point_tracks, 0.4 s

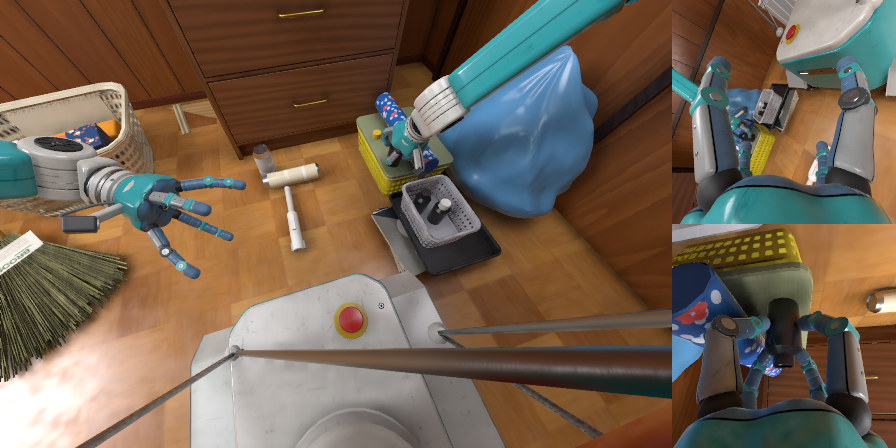R 159 -195 591, -9 1 100, -80 -60 -6, 43, tips 0 -29 122, 29 0 122, 0 27 122, -28 0 122. L -179 2 337, 92 36 13, -30 89 -34, 126, tips 0 73 123, 73 0 123, 0 -73 123, -73 0 123. Camera 576, 0 -49 -87
0: (415.6, 129.6, 0.471)
1: (404.6, 156.3, 0.593)
2: (386.1, 141.5, 0.589)
3: (0.000, -0.029, 0.122)
4: (0.029, 0.000, 0.122)
5: (0.000, 0.027, 0.122)
6: (-0.028, 0.000, 0.122)
10: (133.0, 194.0, 0.321)
11: (190.7, 271.0, 0.313)
12: (237.8, 184.0, 0.362)
13: (0.000, 0.073, 0.123)
14: (0.073, 0.000, 0.123)
15: (0.000, -0.073, 0.123)
16: (-0.073, 0.000, 0.123)

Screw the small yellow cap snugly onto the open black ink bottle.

0: (423.9, 92.4, 0.422)
1: (412.6, 129.7, 0.544)
2: (384.4, 117.3, 0.537)
3: (0.000, -0.034, 0.123)
4: (0.035, 0.000, 0.123)
5: (0.000, 0.034, 0.123)
6: (-0.035, 0.000, 0.123)
10: (132.9, 193.9, 0.321)
11: (190.6, 271.0, 0.312)
12: (237.8, 184.0, 0.362)
